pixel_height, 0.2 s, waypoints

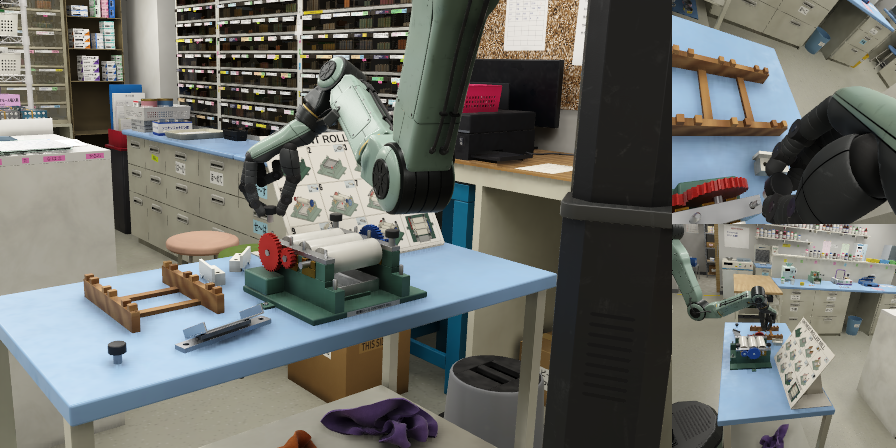R -116 261 1291, -1 100 1, -100 -1 4, 15, tips 19 39 148, 32 73 151, 8 72 149, -14 52 68. Base. Camera 420, 0 22 98, 100 -2 0

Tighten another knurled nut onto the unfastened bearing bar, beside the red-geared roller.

R271211148499500499486t504525491i497485495m499490495r500500500 B500500500
